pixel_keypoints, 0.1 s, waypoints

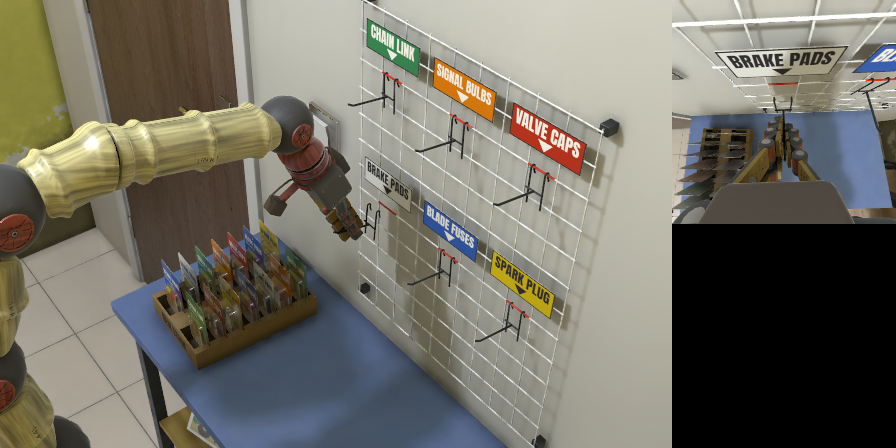R 26 7 1446, 35 53 77, 60 50 -62, 2. Base. Camera 1249, -1 -77 -64

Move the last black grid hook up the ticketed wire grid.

R492437500515494499521502501 B500500500
